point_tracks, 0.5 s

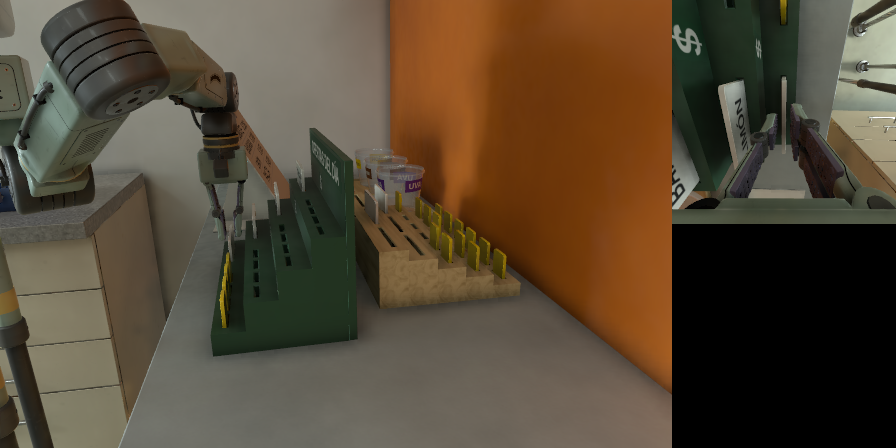R -200 6 934, 3 95 30, -99 8 -14, 16. Base. Camera 359, -4 -95 -30
0: (222.4, 163.3, 0.898)
1: (238.5, 225.5, 0.937)
2: (219.1, 227.0, 0.932)
base: (0.000, 0.000, 0.000)

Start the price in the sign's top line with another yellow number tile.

0: (222.3, 119.1, 0.875)
1: (238.8, 184.2, 0.918)
2: (219.2, 186.6, 0.905)
